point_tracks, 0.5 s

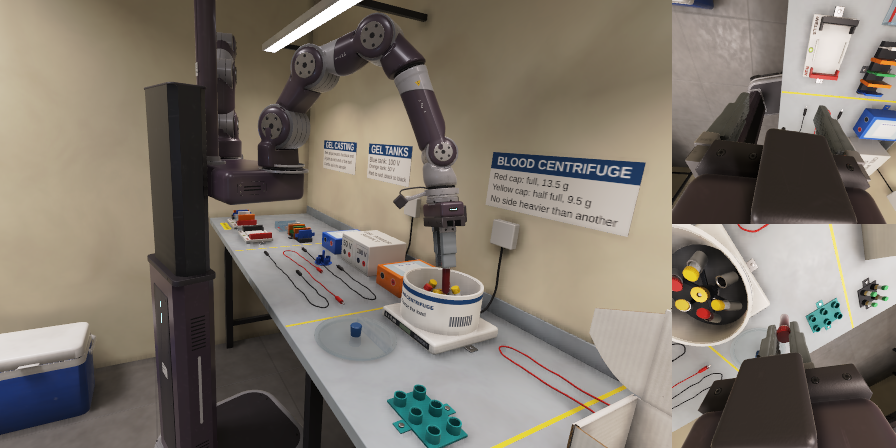R 231 78 766, 7 100 3, 15 2 -99, 18. L -447 -204 1498, -5 97 22, 93 -3 36, 94. Base. Camera 464, 5 -97 -23
0: (441.2, 202.9, 0.762)
1: (440.6, 258.8, 0.785)
2: (448.8, 261.0, 0.747)
10: (226.0, 143.5, 1.471)
11: (240.6, 173.6, 1.519)
12: (211.8, 173.1, 1.478)
base: (0.000, 0.000, 0.000)

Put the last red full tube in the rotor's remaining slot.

0: (440.2, 200.1, 0.807)
1: (439.3, 253.7, 0.822)
2: (450.8, 254.2, 0.794)
